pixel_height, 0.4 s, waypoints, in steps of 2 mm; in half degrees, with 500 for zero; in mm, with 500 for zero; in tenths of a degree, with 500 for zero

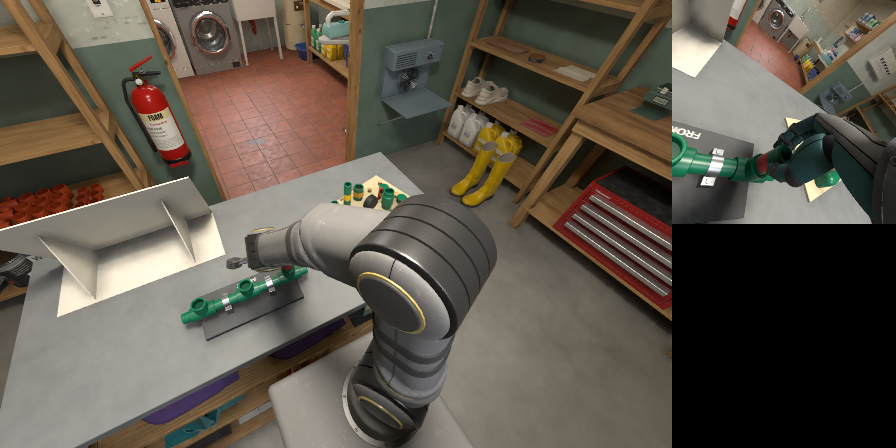R -124 572 387, 0 100 1, 5 -1 100, 18, tips 13 24 104, 20 54 105, 6 54 105. Base. Camera 1511, 0 75 66, 100 0 0

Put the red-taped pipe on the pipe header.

R284258469500500500503t500499500i500503500m500502500 B500500500
